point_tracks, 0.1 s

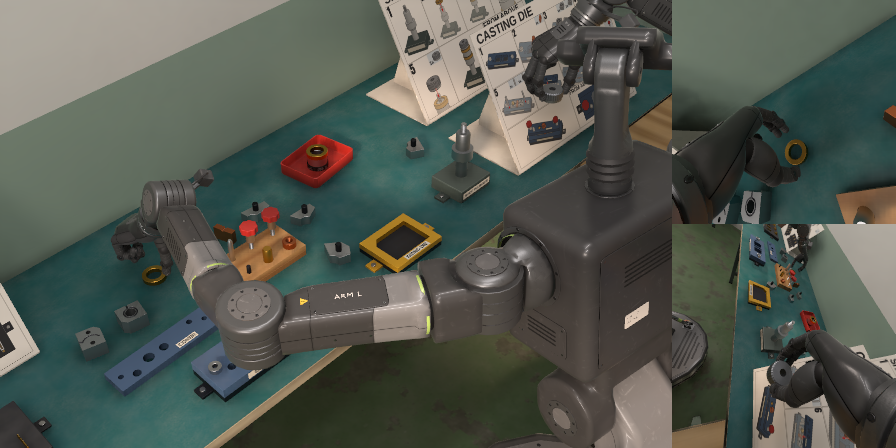R 412 -255 1673, 5 76 65, -97 20 -15, 33, tips 16 21 124, 24 69 126, 6 70 125, -10 43 56, -22 42 51. L -334 67 1586, 5 76 65, 82 34 -46, 56, tips 15 -11 125, 24 -82 126, 7 -82 125, -10 -40 66, -21 -39 60. Base. Camera 1108, -5 -76 -65
0: (557.9, 32.6, 1.595)
1: (563.7, 86.7, 1.677)
2: (537.7, 91.6, 1.669)
3: (0.016, 0.021, 0.124)
4: (0.024, 0.069, 0.126)
5: (0.006, 0.070, 0.125)
6: (-0.010, 0.043, 0.056)
7: (-0.022, 0.042, 0.051)
10: (137.1, 209.1, 1.508)
11: (165.6, 267.7, 1.568)
12: (135.1, 252.4, 1.603)
13: (0.015, -0.011, 0.125)
14: (0.024, -0.082, 0.126)
15: (0.007, -0.082, 0.125)
16: (-0.010, -0.040, 0.066)
17: (-0.021, -0.039, 0.060)
base: (0.000, 0.000, 0.000)

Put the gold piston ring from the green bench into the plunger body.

0: (558.1, 32.3, 1.594)
1: (560.2, 87.2, 1.675)
2: (541.4, 90.6, 1.669)
3: (0.018, 0.050, 0.115)
4: (0.022, 0.053, 0.121)
5: (0.006, 0.056, 0.120)
6: (-0.011, 0.043, 0.056)
10: (138.7, 214.9, 1.517)
11: (166.9, 272.9, 1.578)
12: (136.6, 257.6, 1.613)
15: (0.007, -0.083, 0.125)
